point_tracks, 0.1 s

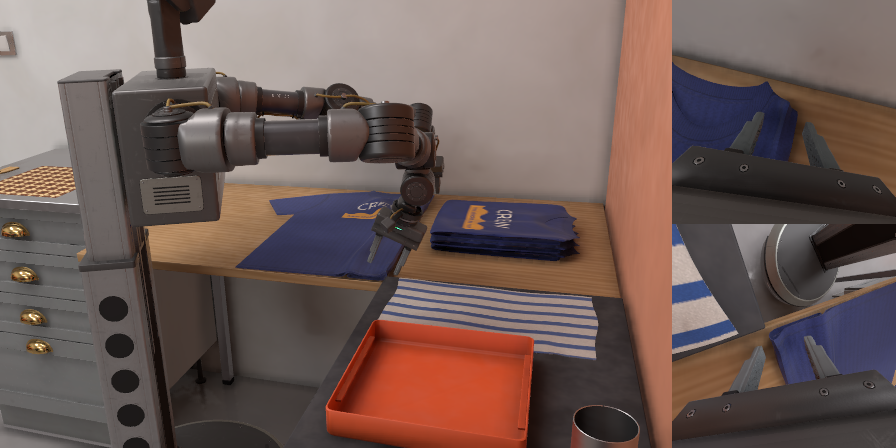R 112 89 1525, -30 83 47, -90 -42 15, 55. L 284 -111 2074, 18 67 72, 95 7 -30, 55. Base. Camera 628, -4 -94 -33
0: (402.3, 218.3, 1.469)
1: (398.8, 269.0, 1.519)
2: (369.0, 255.1, 1.531)
10: (423.0, 159.2, 1.987)
11: (438.1, 188.1, 2.063)
12: (414.3, 186.9, 2.085)
base: (0.000, 0.000, 0.000)

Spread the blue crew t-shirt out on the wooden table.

0: (402.3, 213.9, 1.466)
1: (399.3, 265.0, 1.515)
2: (369.3, 251.2, 1.527)
10: (422.9, 156.0, 1.983)
11: (438.1, 185.2, 2.059)
12: (414.2, 184.0, 2.081)
